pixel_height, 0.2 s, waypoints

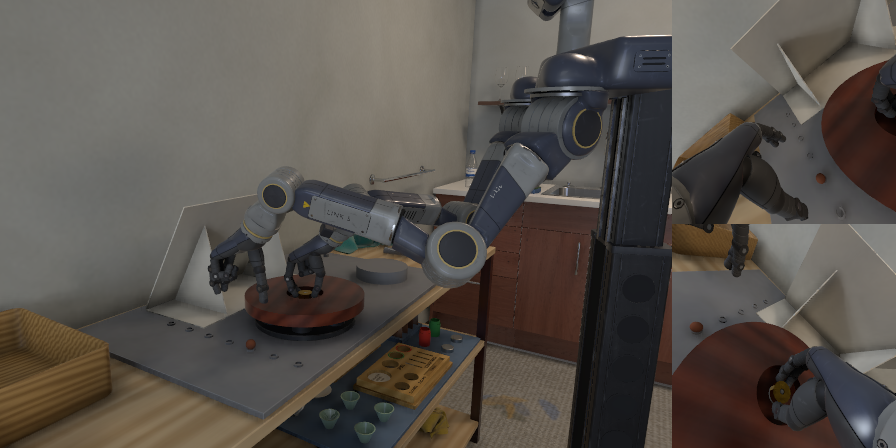R -66 376 1056, 0 100 -1, -94 0 35, 26, tips 12 26 124, 24 67 125, 6 66 125, -10 41 58, -21 40 52. L -178 318 894, 0 100 0, 85 0 -53, 92, tips 15 7 124, 24 -101 126, 6 -101 125, -10 -40 66, -22 -39 60. Base. Camera 455, 0 20 98, 100 -1 0

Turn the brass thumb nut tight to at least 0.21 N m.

R304291079500502500506t501496500i500504500m500503500r500500500l501500501 L241290137500500500501t500500500i500500500m500500500r500499500l501500499 B500500500
